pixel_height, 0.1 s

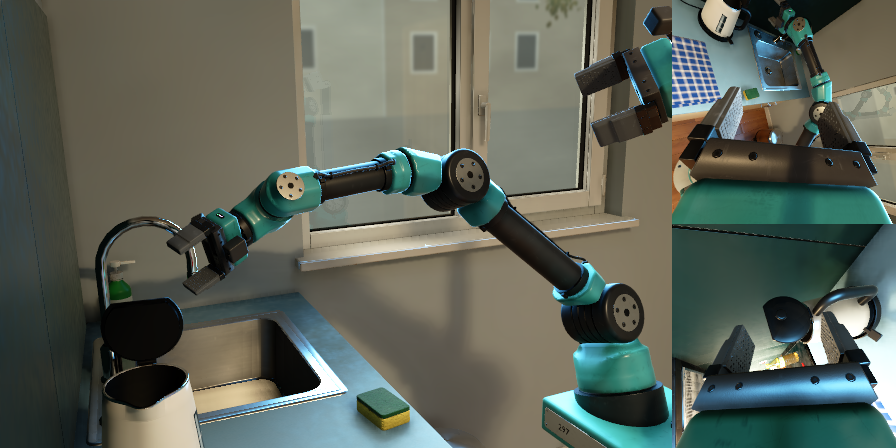R -257 272 976, -69 39 -61, 9 88 46, 83. L 338 28 807, -85 38 36, 8 -59 80, 94. Camera 606, -1 21 98, 100 3 0

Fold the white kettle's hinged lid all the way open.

done
